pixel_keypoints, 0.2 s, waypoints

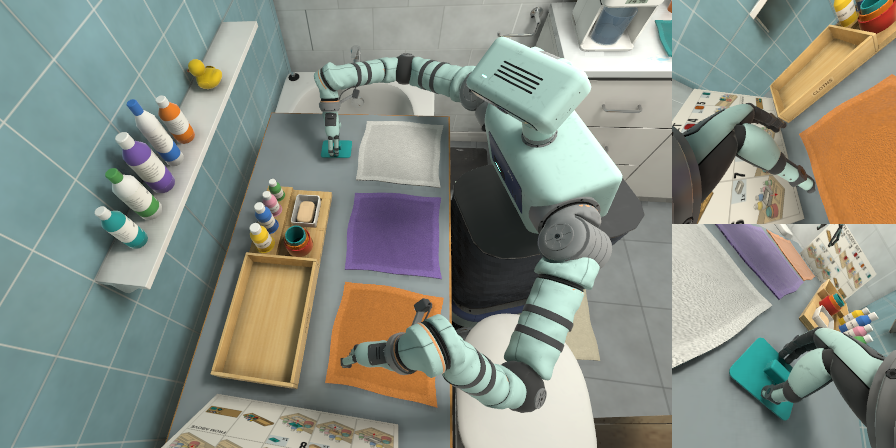R 1 -252 1145, 11 49 86, -11 87 -48, 46, tips 12 10 105, 18 68 105, 3 69 105. L 71 265 701, 11 49 86, 99 -8 -8, 78, tips 12 7 104, 17 -82 106, 3 -85 105. Base. Camera 1693, -11 -49 -86

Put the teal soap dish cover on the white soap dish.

R495340500501373498498392502t500505500i500495500m500495500 L533681500559697500511700500t500499500i500496499m500500500 B500500500
